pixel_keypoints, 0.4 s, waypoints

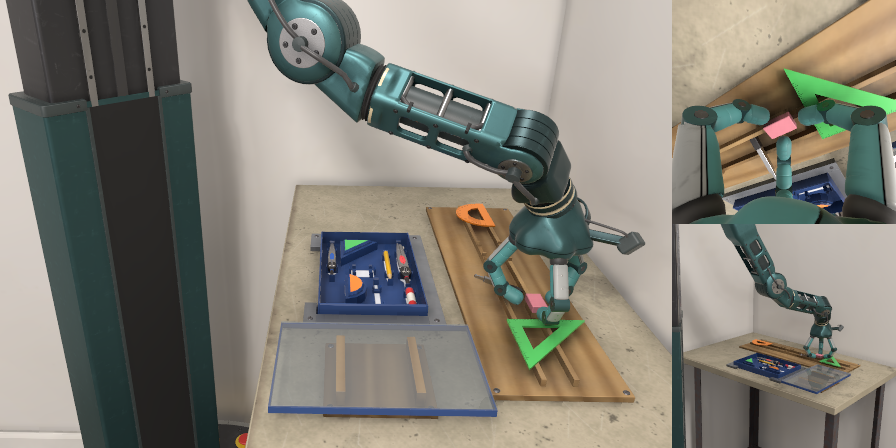R 265 112 779, -1 91 41, -87 19 -46, 37, tips 0 -27 137, 23 13 136, -23 13 137. Base. Camera 427, 2 -91 -41

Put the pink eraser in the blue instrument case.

R713502499709618496686631504t500508500i494497500m508495500
